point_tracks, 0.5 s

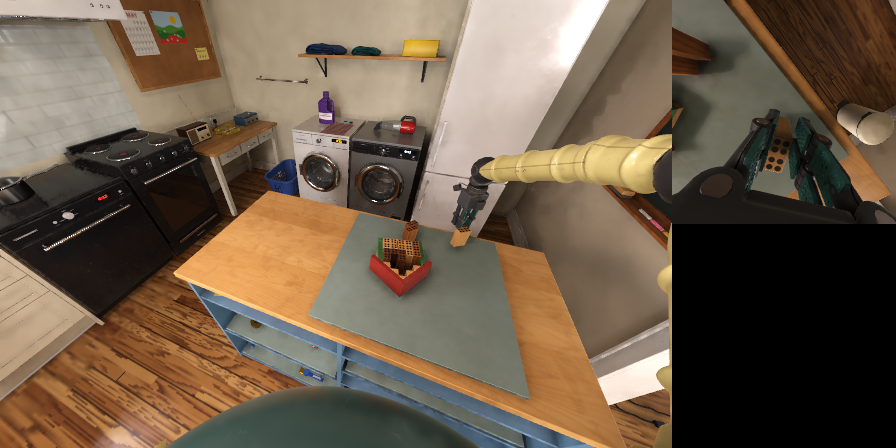R 509 -8 911, 0 76 65, 98 -13 16, 24. Base. Camera 699, 0 -76 -65
0: (471.9, 196.4, 0.833)
1: (455.4, 221.8, 0.908)
2: (465.0, 220.3, 0.915)
base: (0.000, 0.000, 0.000)

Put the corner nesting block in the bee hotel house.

0: (475.6, 186.4, 0.794)
1: (461.3, 214.0, 0.868)
2: (464.5, 212.3, 0.876)
